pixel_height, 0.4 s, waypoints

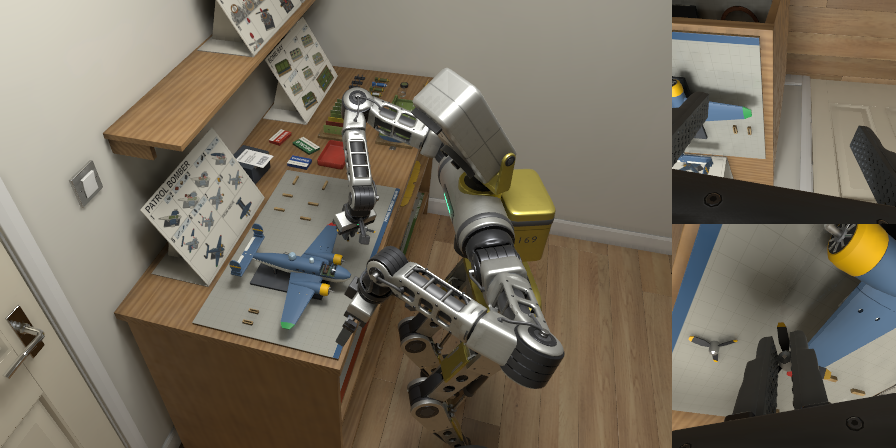R 0 1125 1195, -18 92 34, -89 -1 -46, 12. L 9 957 751, -30 94 16, -47 0 -89, 110. Base. Camera 1228, -2 67 74, 100 3 0

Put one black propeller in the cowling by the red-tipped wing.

R355256080521422522489 L354318271500500500500 B500500500
